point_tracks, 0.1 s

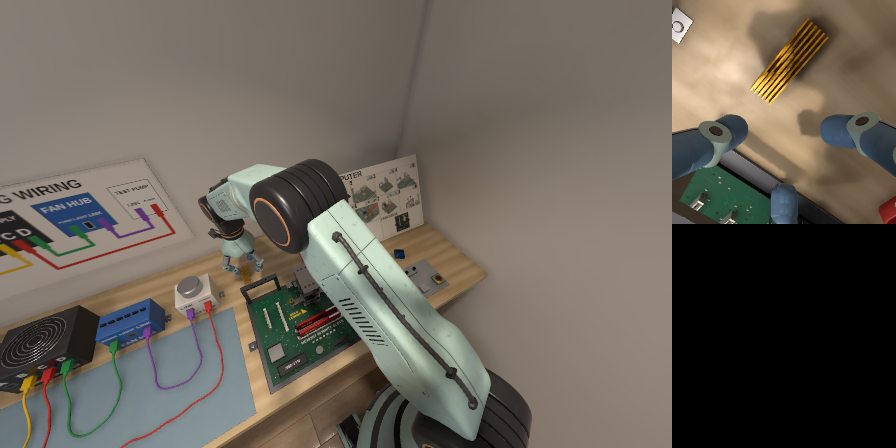R -286 134 731, 0 72 69, 77 -44 46, 50, tips 0 -33 147, 29 17 146, -28 17 146. Base. Camera 697, 0 -71 -70
0: (235.9, 239.3, 0.647)
1: (236.8, 269.8, 0.715)
2: (257.3, 258.4, 0.747)
3: (0.000, -0.033, 0.147)
4: (0.029, 0.017, 0.146)
5: (-0.028, 0.017, 0.146)
base: (0.000, 0.000, 0.000)

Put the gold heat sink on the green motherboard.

0: (232.5, 240.8, 0.676)
1: (233.3, 268.8, 0.746)
2: (254.0, 259.6, 0.773)
4: (0.028, 0.016, 0.146)
5: (-0.028, 0.016, 0.146)
